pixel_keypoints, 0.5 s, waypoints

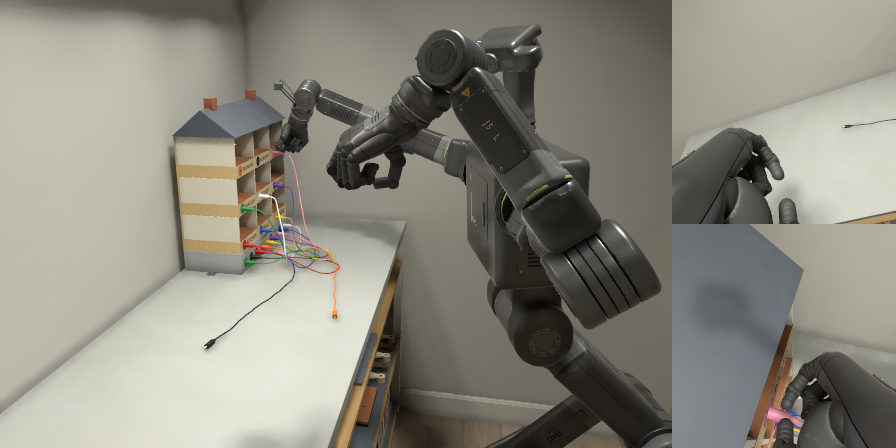R -182 -222 1775, -58 81 10, 23 5 97, 3, tips 14 35 106, 18 59 110, 7 46 62, -10 43 55, -22 42 51. L 43 -47 829, 1 83 56, 100 0 -2, 10, tips 17 -29 106, 18 -65 108, 6 -43 74, -10 -40 66, -21 -39 59. Base. Camera 602, -1 -95 -30

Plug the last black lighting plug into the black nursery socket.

R493331469472383464472383470t503494500i499507499m500498509r500498507l501498507 L531335500541449500517449500t499500500i500500500m500500500r500500499l500500499 B500500499
